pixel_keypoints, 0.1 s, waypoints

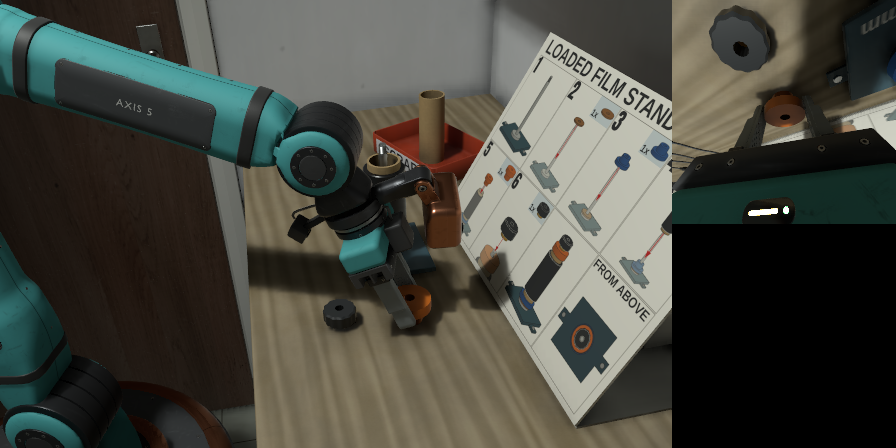R 85 95 795, 46 79 42, 16 -53 83, 51. Camera 1391, -8 -85 -53

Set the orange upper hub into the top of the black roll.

R524453474565595483568554470
